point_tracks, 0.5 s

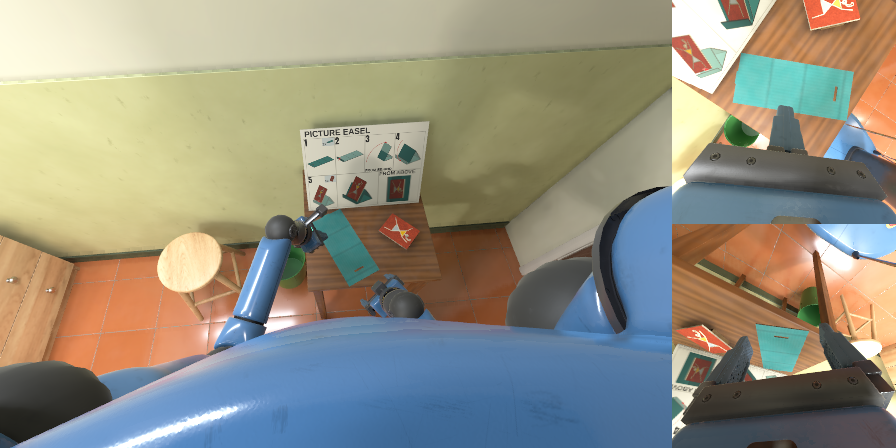R 124 201 854, -15 5 99, -71 69 -14, 94. L -43 42 893, 41 12 91, 49 81 -33, 0. Base. Camera 1701, 0 -45 -89
0: (389.8, 298.1, 0.736)
1: (389.1, 276.2, 0.863)
2: (363.0, 303.6, 0.846)
10: (301.8, 233.0, 0.784)
11: (322.8, 239.0, 0.889)
12: (319.8, 233.7, 0.896)
base: (0.000, 0.000, 0.000)

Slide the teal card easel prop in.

0: (381.8, 318.9, 0.778)
1: (364.2, 289.6, 0.895)
2: (370.9, 325.0, 0.896)
10: (316.0, 237.9, 0.852)
11: (335.9, 243.5, 0.953)
12: (333.0, 238.6, 0.961)
